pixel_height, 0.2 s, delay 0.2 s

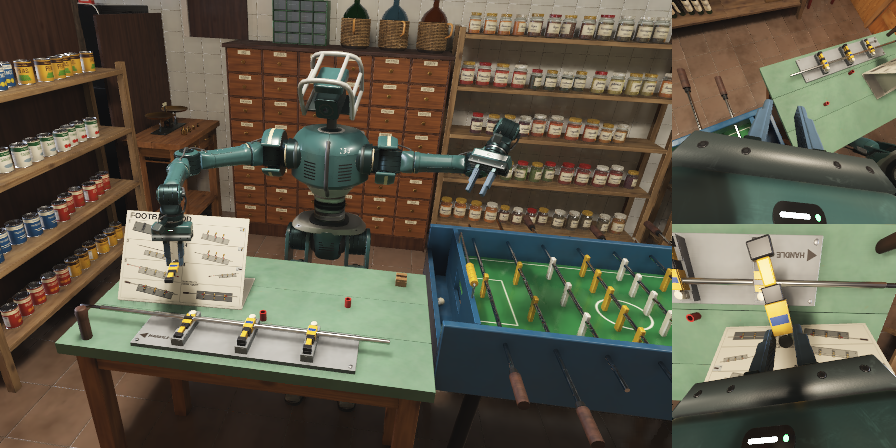R -459 726 1197, 0 99 -13, -99 -1 -12, 25. L 428 471 1237, -45 73 -51, -76 0 66, 32. Base. Camera 927, 2 44 90, 100 -4 0

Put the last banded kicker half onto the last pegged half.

R187293116503525498475 L475189456
